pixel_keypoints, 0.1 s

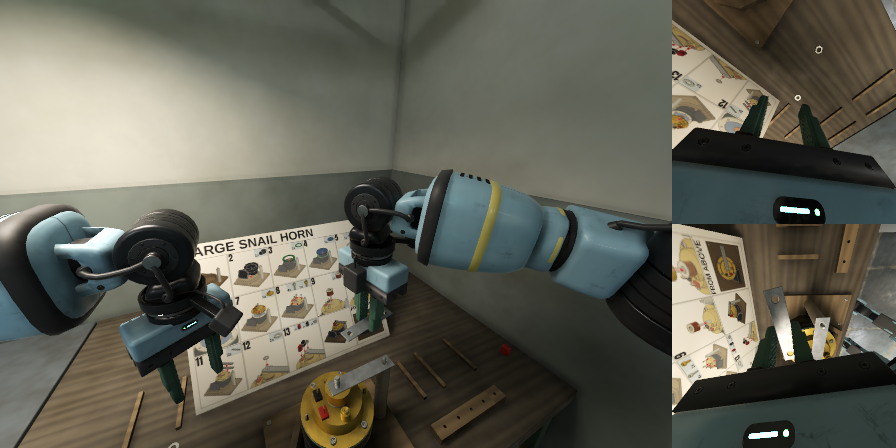R 56 164 418, 0 94 35, 60 28 -75, 21. L -199 219 343, -1 94 34, -60 27 -75, 44. Base. Camera 465, 0 -94 -34

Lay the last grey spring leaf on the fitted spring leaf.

R517558415510646421519667421 L344623501 B500500500
